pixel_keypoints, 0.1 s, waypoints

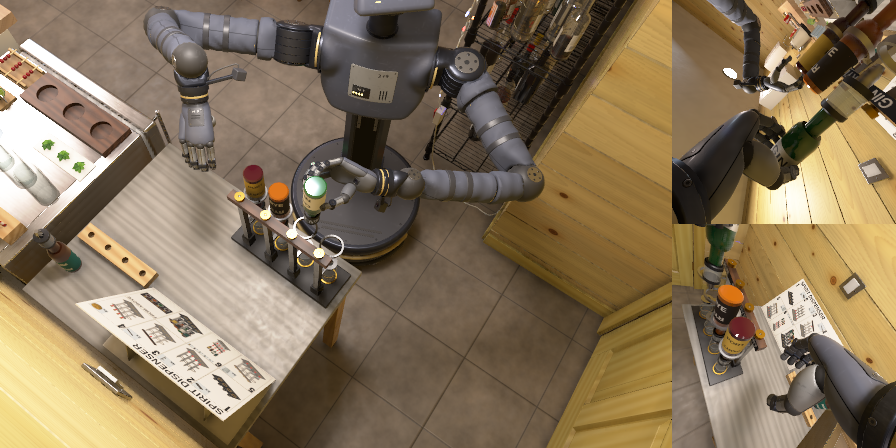R -295 -170 1298, -5 42 91, 7 91 -41, 58, tips 15 10 124, 21 83 125, 4 83 125, -12 83 122, -28 86 109. L -43 -60 1190, -70 51 -51, 67 72 -20, 41, tips 16 -18 124, 21 -74 125, 4 -74 125, -12 -73 122, -27 -71 109. Base. Camera 1463, 4 -42 -91

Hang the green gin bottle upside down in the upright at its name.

R366347500375372498374410501t500499500i500500500m500500500r500500500 L508415509479462506464442507t501464488i500520495m500512497r500506499l500500500 B500500500
